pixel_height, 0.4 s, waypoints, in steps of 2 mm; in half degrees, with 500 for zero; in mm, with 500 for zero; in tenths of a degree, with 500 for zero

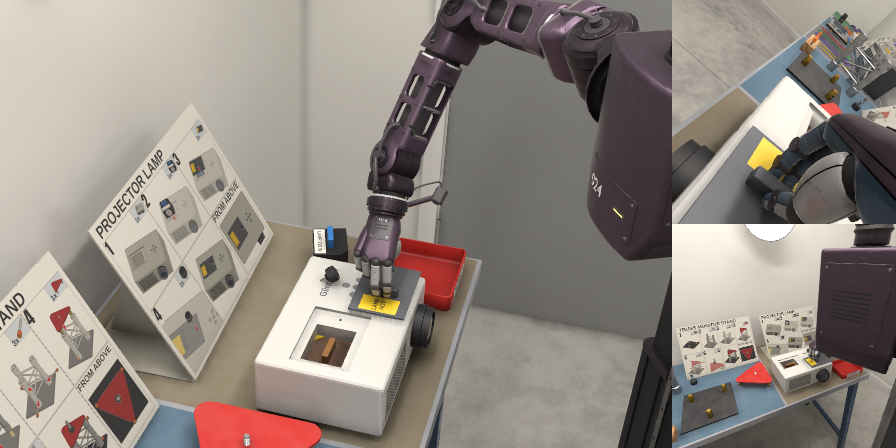R 96 998 1275, 1 100 -5, -28 -4 -96, 5, tips 13 31 104, 20 49 106, 5 49 105, -8 35 47, -18 35 43. Base. Camera 1926, 1 57 82, 100 -2 0

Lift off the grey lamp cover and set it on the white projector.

R382288462500500500495t502522489i498487494m500488494r500501500l501499501 B500501500
